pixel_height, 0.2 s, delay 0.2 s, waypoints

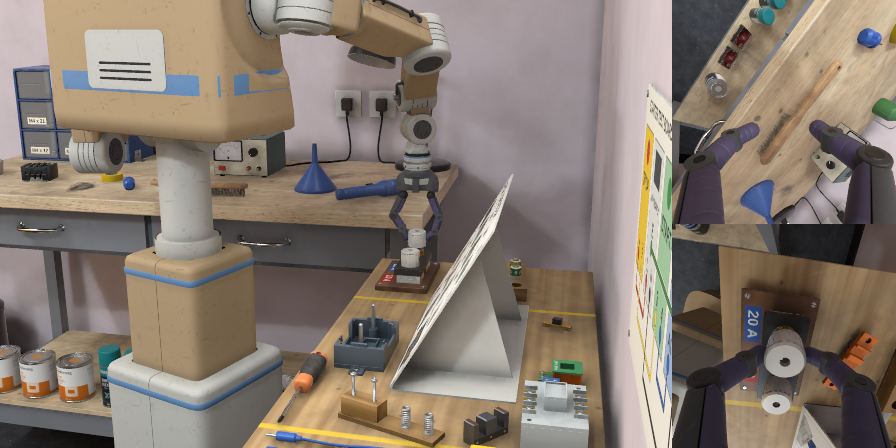R 169 488 1741, 0 100 0, 98 0 -18, 31, tips 0 -23 145, 0 24 146. L -398 358 2005, -2 82 57, -47 -51 72, 49, tips 0 33 146, 0 -32 147. Base. Camera 578, 0 26 97, 100 2 0

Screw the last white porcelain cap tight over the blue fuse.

R416239079500500500486t500530485i500455475 L176158220499500501501t500500500i500500500 B500500501
